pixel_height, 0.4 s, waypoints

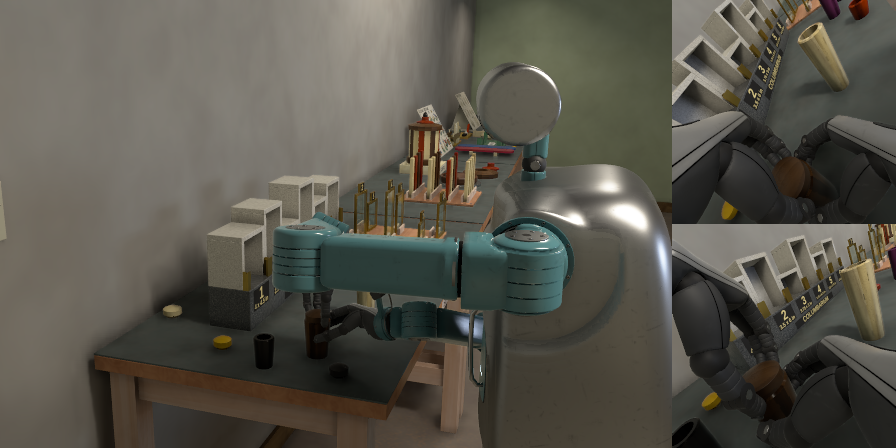R -26 569 1347, -92 39 -4, -4 1 100, 44, tips 14 17 124, 21 75 126, 5 76 125. L -29 531 1346, 1 100 0, 30 0 -96, 52, tips 17 -13 124, 21 -79 125, 4 -82 125. Base. Camera 612, 0 25 97, 100 -1 0

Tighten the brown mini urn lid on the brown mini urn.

R319330043500525500485t500518497i500489498m500494499 L318313081500438500509t497505500i500494500m500498500 B500500500
